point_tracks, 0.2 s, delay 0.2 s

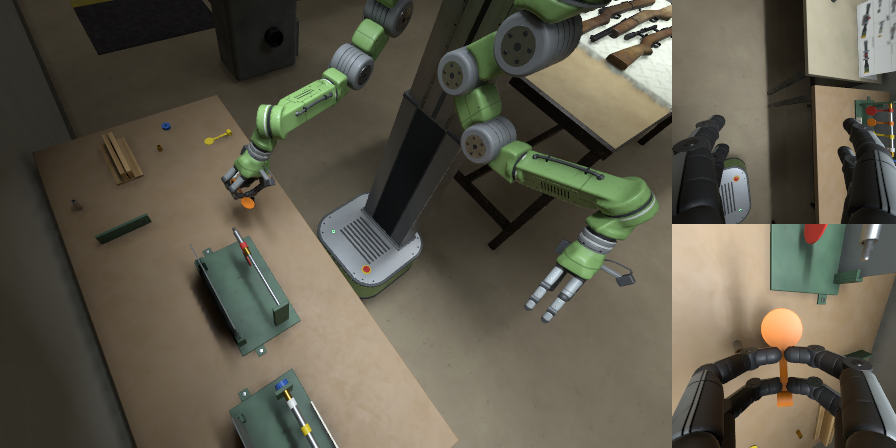R -276 -87 994, -49 63 60, -64 21 -74, 1, tips 18 -9 129, 18 8 130, -18 9 130, -18 -9 130. L 473 169 769, -27 84 48, -73 15 -67, 126, tips 18 74 147, 18 -74 147, -18 -74 147, -18 74 147. Base. Camera 948, 12 -50 -86
0: (253.2, 161.4, 0.922)
1: (241.6, 191.9, 1.002)
2: (235.3, 192.9, 0.986)
3: (0.018, -0.009, 0.129)
4: (0.018, 0.008, 0.130)
5: (-0.018, 0.009, 0.130)
6: (-0.018, -0.009, 0.130)
10: (582.0, 256.5, 0.712)
11: (537.7, 309.7, 0.720)
12: (558.9, 290.3, 0.818)
13: (0.018, 0.074, 0.147)
14: (0.018, -0.074, 0.147)
15: (-0.018, -0.074, 0.147)
16: (-0.018, 0.074, 0.147)
base: (0.000, 0.000, 0.000)

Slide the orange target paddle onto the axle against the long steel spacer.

0: (256.7, 168.1, 0.913)
1: (238.9, 197.8, 0.983)
2: (235.2, 200.5, 0.966)
3: (0.018, -0.002, 0.125)
4: (0.018, -0.004, 0.122)
5: (-0.018, -0.004, 0.122)
6: (-0.018, 0.004, 0.122)
10: (582.0, 256.4, 0.712)
11: (537.8, 309.6, 0.720)
12: (559.0, 290.2, 0.818)
